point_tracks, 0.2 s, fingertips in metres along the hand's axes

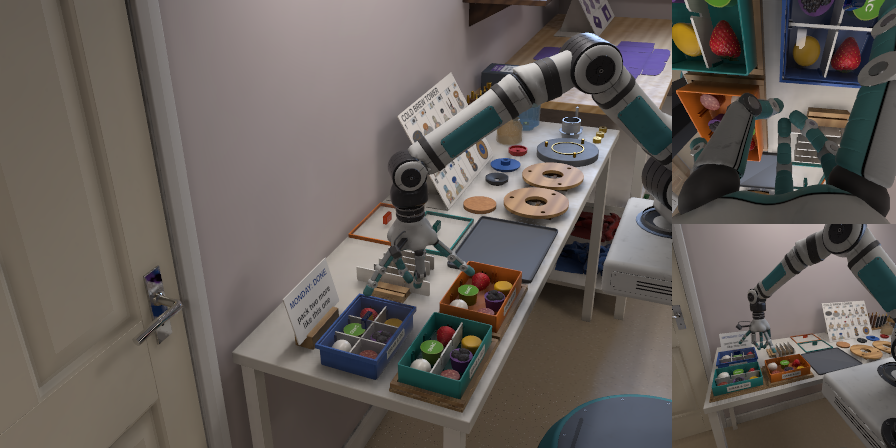R 170 118 1635, 11 89 44, -20 -41 89, 14, tips 0 -15 146, 112 -37 129, 9 12 147, -8 12 146, -112 -37 130. Base. Camera 988, -6 -88 -47
0: (410.5, 228.1, 1.583)
1: (416.4, 281.6, 1.621)
2: (411.9, 274.1, 1.650)
3 thumb: (0.000, -0.015, 0.146)
4 index: (0.112, -0.037, 0.129)
5 middle: (0.009, 0.012, 0.147)
6 ring: (-0.008, 0.012, 0.146)
7 little: (-0.112, -0.037, 0.130)
base: (0.000, 0.000, 0.000)

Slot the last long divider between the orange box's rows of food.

0: (401.8, 218.2, 1.628)
1: (404.1, 270.6, 1.667)
2: (404.4, 262.8, 1.698)
3 thumb: (0.000, -0.014, 0.146)
5 middle: (0.009, 0.012, 0.146)
6 ring: (-0.009, 0.013, 0.147)
7 little: (-0.113, -0.037, 0.130)
